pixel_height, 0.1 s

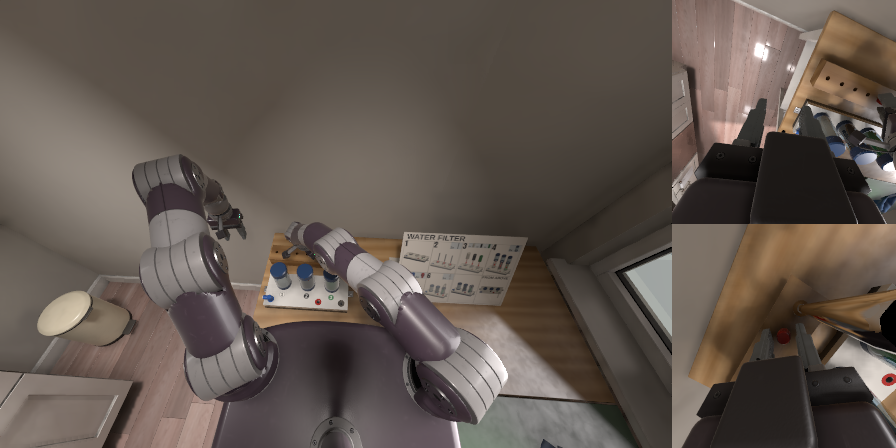R -78 866 484, 24 95 20, 61 1 -79, 34. L -363 714 471, 0 100 0, 100 0 10, 48. Base. Camera 938, 0 81 59, 100 0 0

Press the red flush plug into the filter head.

R316252072500500500466 L235234223500500500500 B500500500
